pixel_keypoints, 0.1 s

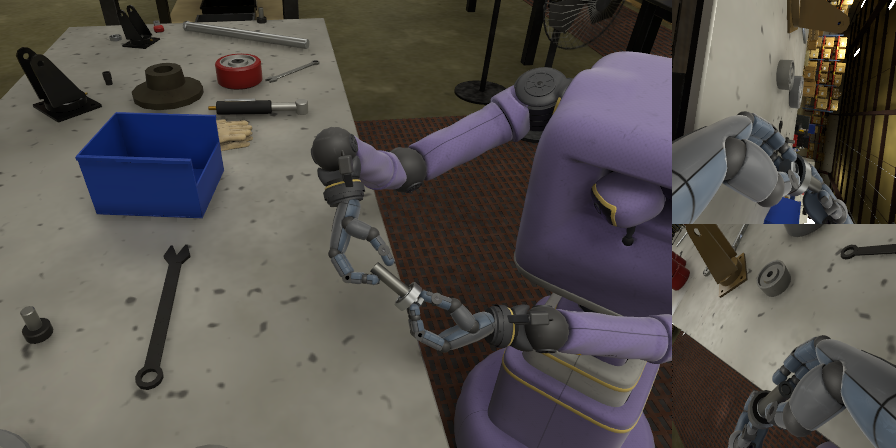R 64 67 790, 75 63 -20, -63 77 10, 20, tips 16 21 105, 26 57 107, 7 57 107. L 129 121 787, -75 -66 -2, 66 -75 7, 10, tips 17 -28 105, 26 -54 106, 7 -54 106. Camera 1612, 0 -79 -61

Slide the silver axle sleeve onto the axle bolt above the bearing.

R482490500548552500533578500t500501500i500501500m500501500 L643695499588609499579625500t503473487i500520490m500511496
